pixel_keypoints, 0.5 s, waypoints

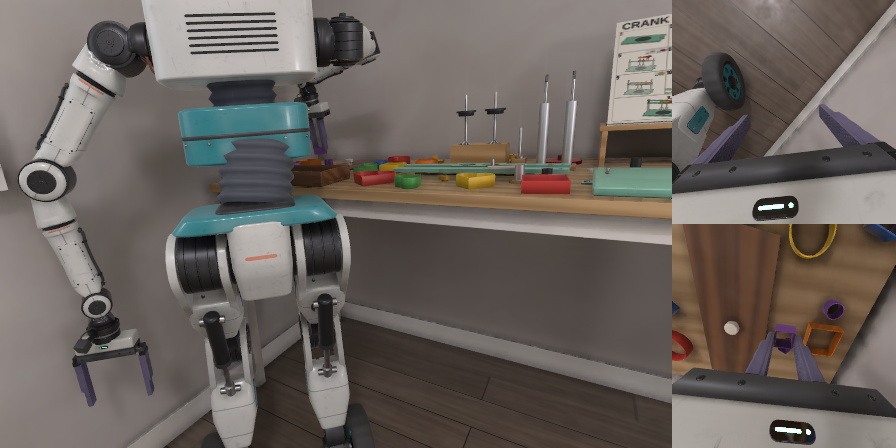R -62 -307 1480, 20 88 44, -81 -10 58, 35. L -550 436 954, 7 96 26, -98 12 -17, 128. Base. Camera 988, -7 -96 -26

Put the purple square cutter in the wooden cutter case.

R473327409485375399481376406 L275691500 B500500500
